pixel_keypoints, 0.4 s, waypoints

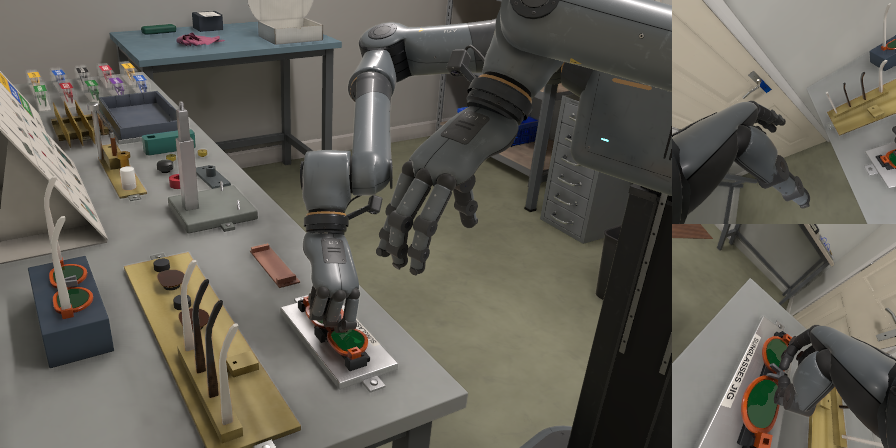R -10 148 979, -21 86 46, 28 50 -82, 1, tips 17 32 108, 25 55 109, 6 44 68, -13 41 60. L 103 9 698, -2 89 46, 76 -28 58, 96, tips 17 13 122, 29 -106 123, 6 -107 125, -18 -107 121. Camera 618, 2 -89 -46

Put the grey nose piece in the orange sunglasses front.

R510538496490632498494647494t500497500i500503500m500500499r500500500 L606350500630488500557536500
